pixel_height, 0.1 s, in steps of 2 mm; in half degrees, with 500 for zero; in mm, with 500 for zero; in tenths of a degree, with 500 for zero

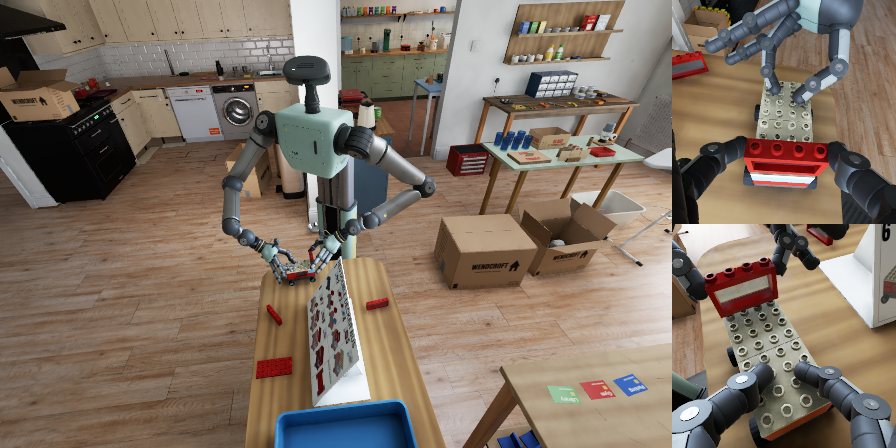R -232 989 993, 81 57 -15, -18 -1 -98, 15, tips 0 -17 145, 23 102 130, 0 15 147, -23 102 130. L -134 957 1008, -80 57 -16, -20 -1 98, 57, tips 0 41 145, 23 -89 140, 0 -34 146, -23 -79 145. Base. Camera 1883, -2 61 79, 100 3 0

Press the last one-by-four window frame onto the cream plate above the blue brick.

R290264445500500500501t500500501i500501499m500500500r500501499 L311255463500500500486t500470492i500500500m500542483r500500500 B500500500
